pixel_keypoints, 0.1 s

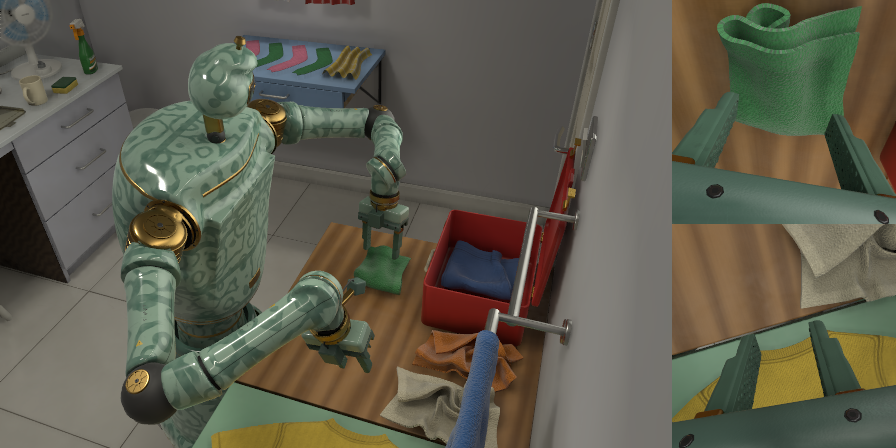R 33 253 1100, 31 64 70, 89 6 -45, 39. L 110 60 1464, -2 88 47, 83 27 -48, 69. Base. Camera 1026, -4 -79 -61

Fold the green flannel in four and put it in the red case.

R496654500 L546471496559545495529528500 B500500500
